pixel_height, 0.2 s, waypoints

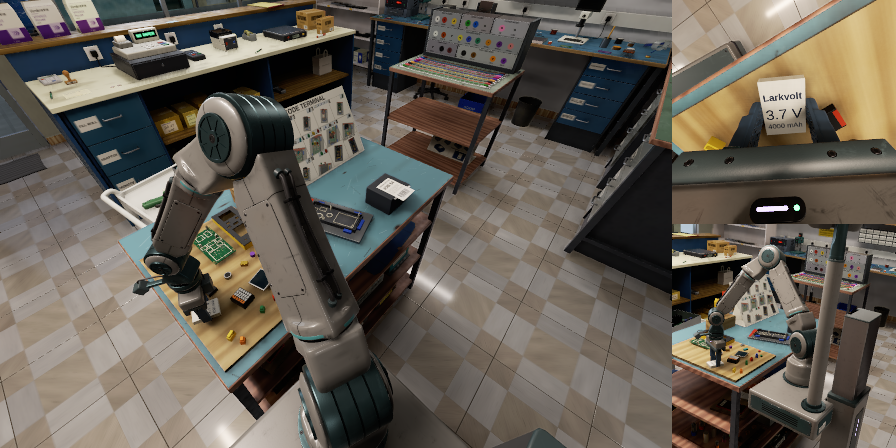R -339 673 369, 0 100 0, -41 0 91, 47. Base. Camera 705, 0 70 71, 100 0 0

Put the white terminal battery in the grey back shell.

R205297066499500499496 B500500501
